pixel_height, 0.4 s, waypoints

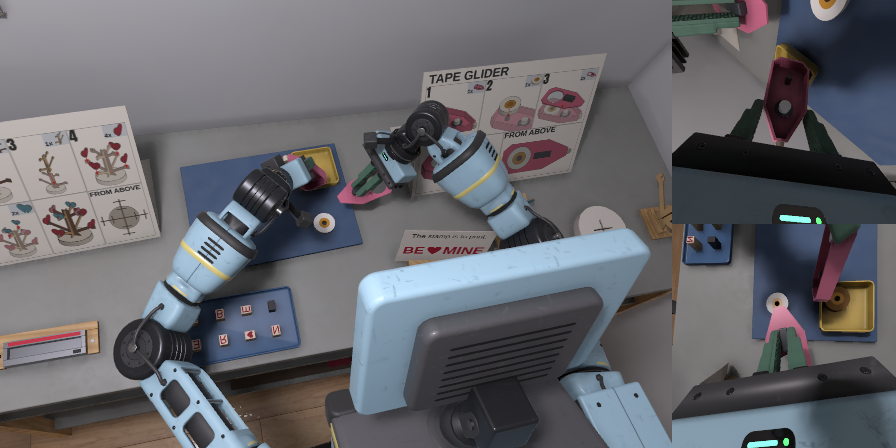R 181 1014 525, -47 85 -25, -46 1 89, 11. L 44 987 544, 31 70 65, -80 56 -21, 57. Base. Camera 1124, 12 91 39, 99 -13 0

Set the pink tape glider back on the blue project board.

R359187110500500500490 L280191121461464454490 B500500500
